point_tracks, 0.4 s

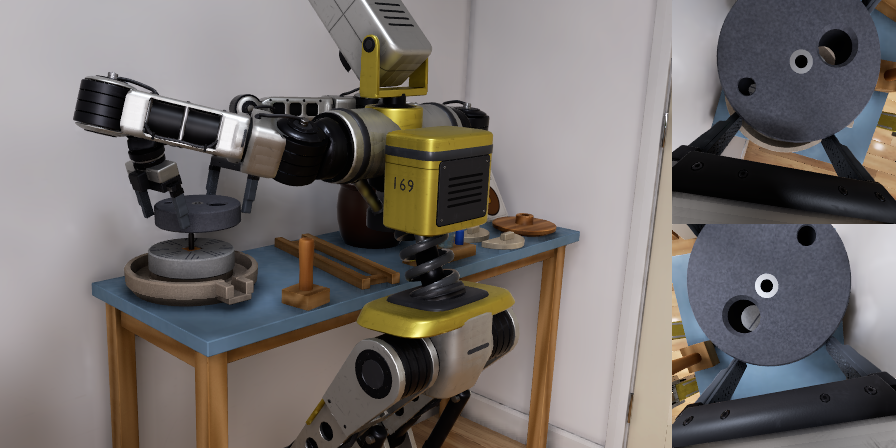R -236 -47 1686, -19 98 7, -75 -19 63, 110. L -346 -15 1565, 16 88 45, 75 19 -63, 110. Base. Camera 527, 2 -97 -23
0: (237.1, 147.7, 1.678)
1: (247.1, 207.0, 1.645)
2: (207.9, 196.7, 1.728)
10: (149.0, 161.5, 1.511)
11: (184.7, 221.6, 1.524)
12: (145.6, 209.8, 1.606)
base: (0.000, 0.000, 0.000)

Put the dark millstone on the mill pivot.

0: (230.7, 146.7, 1.653)
1: (237.5, 206.7, 1.616)
2: (198.0, 195.3, 1.697)
10: (145.7, 159.0, 1.501)
11: (183.2, 218.6, 1.518)
12: (145.1, 205.7, 1.601)
